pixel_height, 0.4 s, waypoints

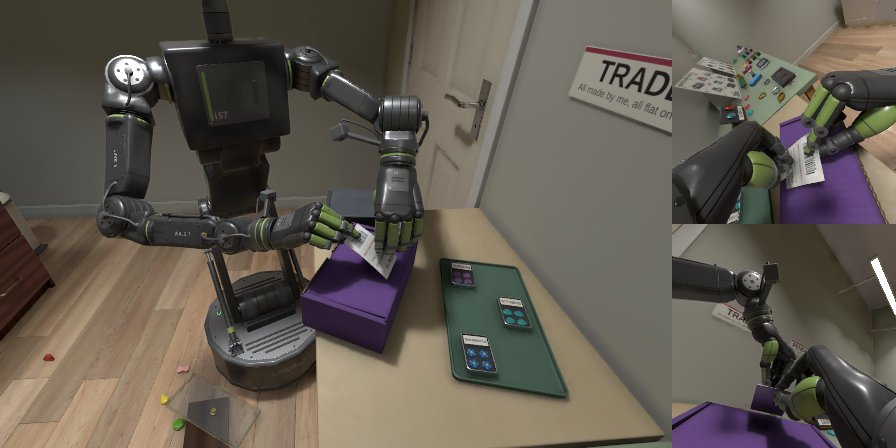R 30 341 462, 93 37 -7, 33 -88 -34, 0, tips 15 37 124, 17 48 125, 6 45 65, -10 42 58, -22 40 53. L 82 354 453, -2 100 0, 8 0 100, 0, tips 13 -44 124, 21 -53 125, 4 -52 125, -13 -51 122, -27 -53 109. Base. Camera 481, 0 56 83, 100 0 0

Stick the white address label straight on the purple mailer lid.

R351238134500499500500t501505499i501495498m500500500r500500500l501500501 L380245125t500498499i500503499m500502499r500499500 B500500500
